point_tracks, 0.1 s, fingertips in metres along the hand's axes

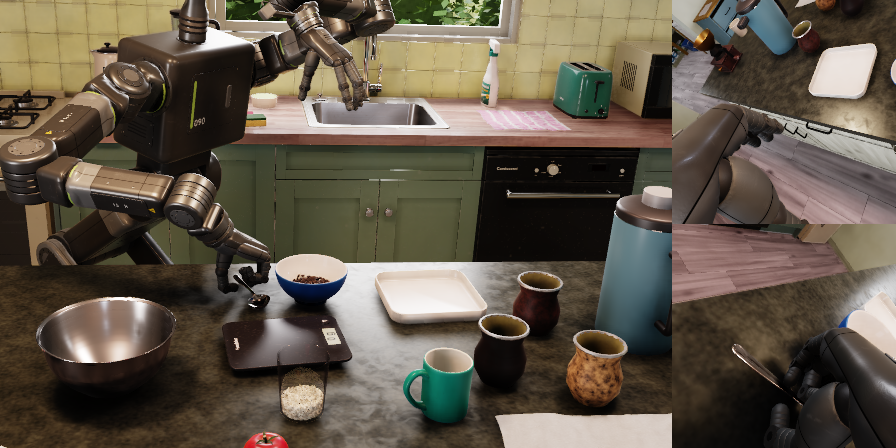R -166 120 1445, -3 93 37, 81 -19 55, 9, tips 17 30 107, 17 64 108, 6 43 74, -10 40 66, -21 39 59. L -19 -248 1607, -4 93 37, -84 -23 50, 96, tips 15 12 123, 21 -106 124, 4 -106 125, -13 -107 122, -28 -104 102. Camera 650, 4 -93 -37
0: (241.7, 228.1, 1.401)
1: (235.2, 292.1, 1.437)
2: (249.2, 288.4, 1.453)
3 thumb: (0.017, 0.030, 0.107)
4 index: (0.017, 0.064, 0.108)
5 middle: (0.006, 0.043, 0.074)
6 ring: (-0.010, 0.040, 0.066)
7 little: (-0.021, 0.039, 0.059)
10: (327.7, 37.6, 1.562)
11: (301.8, 94.2, 1.635)
12: (350.2, 103.3, 1.578)
13 thumb: (0.015, 0.012, 0.123)
14 index: (0.021, -0.106, 0.124)
15 middle: (0.004, -0.106, 0.125)
16 ring: (-0.013, -0.107, 0.122)
17 little: (-0.028, -0.104, 0.102)

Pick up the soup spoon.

0: (243.6, 228.2, 1.399)
1: (236.6, 291.9, 1.437)
2: (251.4, 288.7, 1.450)
4 index: (0.017, 0.065, 0.108)
10: (327.7, 37.6, 1.562)
11: (301.8, 94.2, 1.635)
12: (350.1, 103.3, 1.578)
